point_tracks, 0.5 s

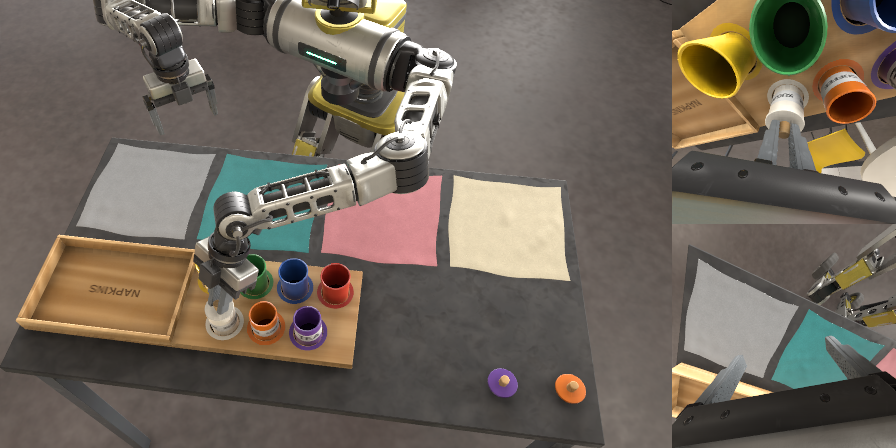R -319 -226 1163, 0 57 82, 87 -40 28, 110. L -214 144 993, -25 75 61, 74 56 -38, 15. Base. Camera 1003, 0 -57 -82
0: (172.2, 72.4, 1.064)
1: (156.7, 127.8, 1.145)
2: (214.4, 106.7, 1.181)
10: (226.3, 254.8, 0.920)
11: (223.9, 307.7, 0.986)
12: (211.5, 296.1, 0.999)
base: (0.000, 0.000, 0.000)

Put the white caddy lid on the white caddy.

0: (172.2, 72.5, 1.064)
1: (156.6, 128.0, 1.145)
2: (214.3, 106.8, 1.181)
10: (226.5, 255.3, 0.921)
11: (228.0, 311.3, 0.985)
12: (208.0, 292.7, 1.005)
